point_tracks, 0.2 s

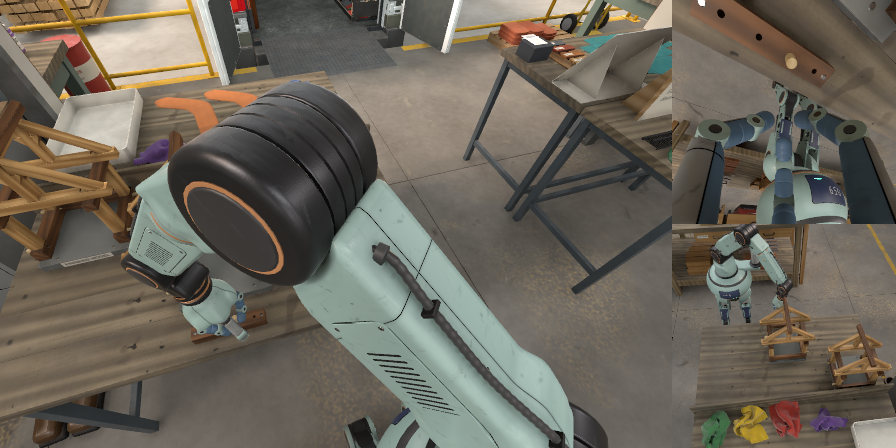R -207 214 639, 21 65 73, 93 -35 5, 24, tips 0 -20 146, 17 10 147, -17 10 147. Base. Head -17 53. Camera 1526, 0 -61 -80
0: (205.0, 298.3, 0.551)
1: (224.9, 329.9, 0.638)
2: (245.0, 322.1, 0.640)
3: (0.000, -0.020, 0.146)
4: (0.017, 0.010, 0.147)
5: (-0.017, 0.010, 0.147)
base: (0.000, 0.000, 0.000)
head: (-0.299, 0.920)

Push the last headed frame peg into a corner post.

0: (192.8, 289.4, 0.559)
1: (214.1, 316.0, 0.653)
2: (233.9, 308.7, 0.655)
4: (0.018, 0.010, 0.147)
5: (-0.018, 0.011, 0.147)
